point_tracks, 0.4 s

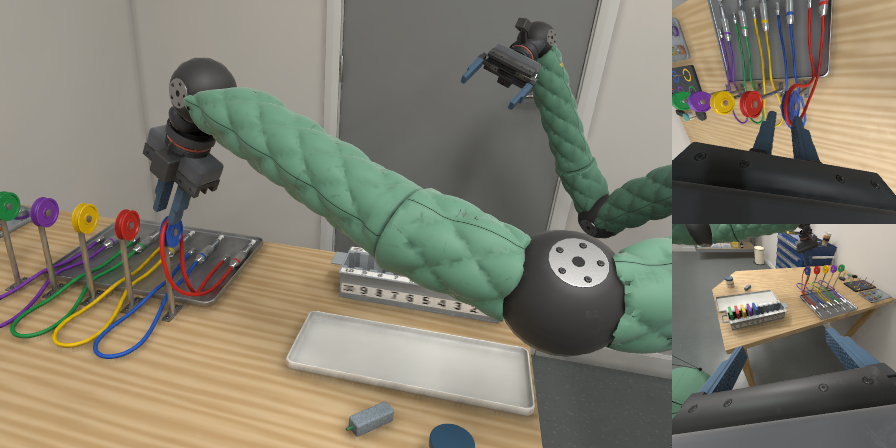R 336 -294 1180, -64 65 -41, -77 -55 33, 110. L -258 -22 829, -40 73 55, 75 61 -27, 22. Camera 549, 4 -90 -43
0: (516.2, 59.9, 1.229)
1: (514.5, 102.9, 1.159)
2: (463.4, 75.1, 1.202)
10: (186.4, 145.1, 0.763)
11: (176.5, 216.9, 0.823)
12: (158.2, 200.3, 0.835)

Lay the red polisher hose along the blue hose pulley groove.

0: (516.0, 60.0, 1.229)
1: (514.2, 103.1, 1.159)
2: (463.2, 75.2, 1.202)
10: (188.5, 128.2, 0.750)
11: (182.8, 206.4, 0.808)
12: (155.4, 182.0, 0.825)
